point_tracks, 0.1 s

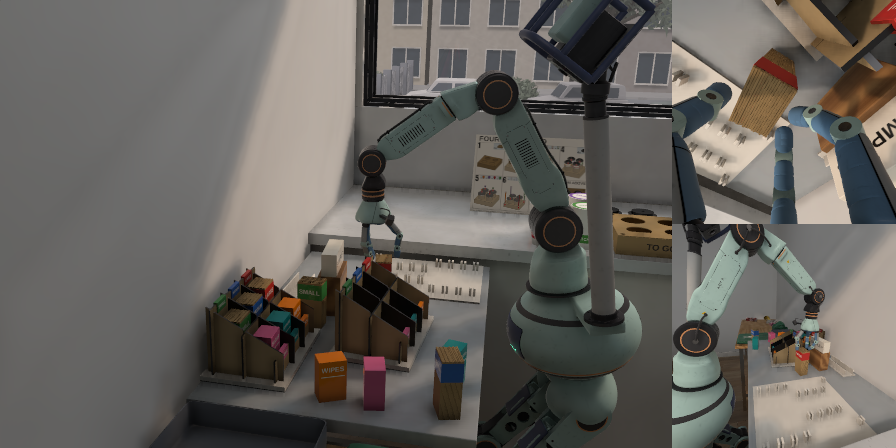R 102 78 1837, 3 96 29, -100 1 9, 41, tips 0 -60 147, 12 7 147, -11 7 147. Base. Camera 750, 1 -96 -29
0: (372.3, 209.0, 1.802)
1: (384.7, 252.0, 1.834)
2: (361.7, 252.1, 1.840)
3: (0.000, -0.060, 0.147)
4: (0.012, 0.007, 0.147)
5: (-0.011, 0.007, 0.147)
base: (0.000, 0.000, 0.000)

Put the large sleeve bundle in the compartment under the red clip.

0: (372.9, 213.5, 1.806)
1: (385.1, 256.4, 1.838)
2: (362.3, 256.5, 1.843)
4: (0.011, 0.007, 0.147)
5: (-0.011, 0.006, 0.147)
